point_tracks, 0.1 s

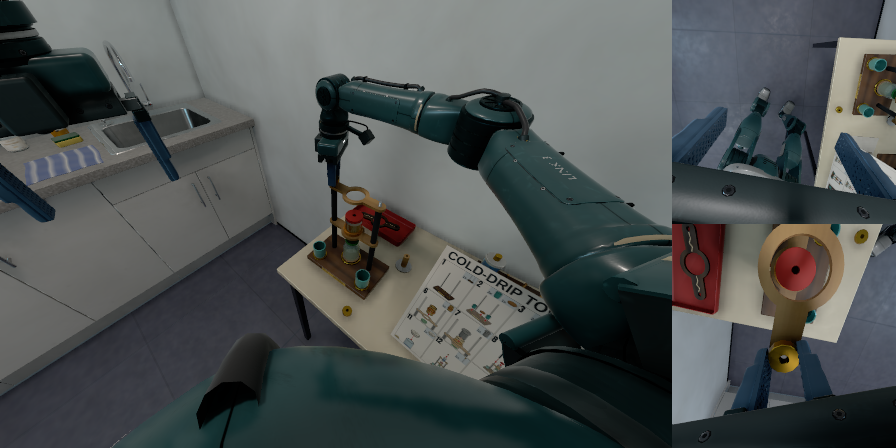R -5 -126 615, -1 71 70, -28 68 -68, 27. L -258 -42 256, 0 71 71, 79 -44 43, 110. Base. Head -18 45. Camera 665, 0 -71 -71
0: (333.0, 133.7, 0.530)
1: (335.4, 172.6, 0.631)
2: (330.5, 181.7, 0.599)
10: (-2.3, 56.9, 0.171)
11: (172.4, 167.2, 0.285)
12: (31.7, 209.2, 0.228)
base: (0.000, 0.000, 0.000)
head: (-0.321, 0.784)

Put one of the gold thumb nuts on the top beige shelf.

0: (333.5, 134.2, 0.533)
1: (334.9, 175.5, 0.623)
2: (332.5, 179.4, 0.610)
10: (-0.5, 57.2, 0.172)
11: (173.0, 167.1, 0.285)
12: (32.9, 208.9, 0.229)
head: (-0.322, 0.783)
